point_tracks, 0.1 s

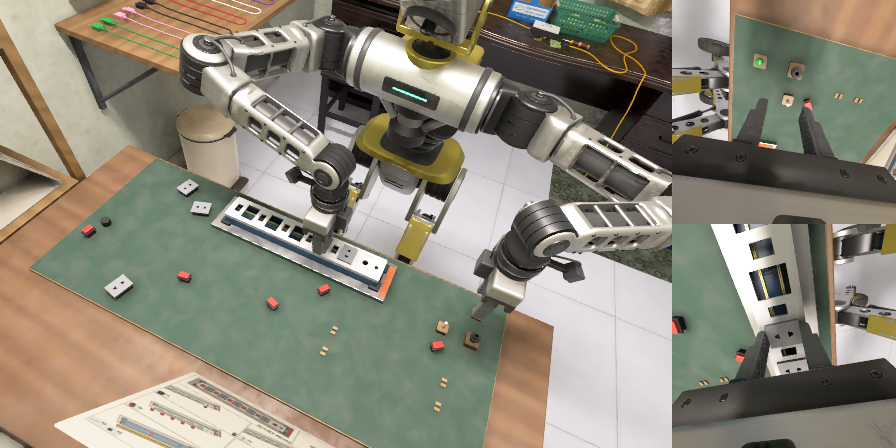R -27 34 819, -11 62 78, 41 -69 60, 39. L 257 135 693, -11 62 78, -41 69 -60, 40. Base. Camera 728, 11 -62 -78
0: (327.3, 200.9, 0.726)
1: (315.7, 249.5, 0.802)
2: (327.8, 229.3, 0.837)
10: (512.8, 263.1, 0.599)
11: (478.2, 314.2, 0.675)
12: (484.5, 286.8, 0.711)
base: (0.000, 0.000, 0.000)

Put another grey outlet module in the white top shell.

0: (327.4, 200.1, 0.724)
1: (319.9, 242.0, 0.811)
2: (324.1, 235.1, 0.823)
10: (512.7, 263.1, 0.599)
11: (478.1, 314.1, 0.675)
12: (484.5, 286.8, 0.711)
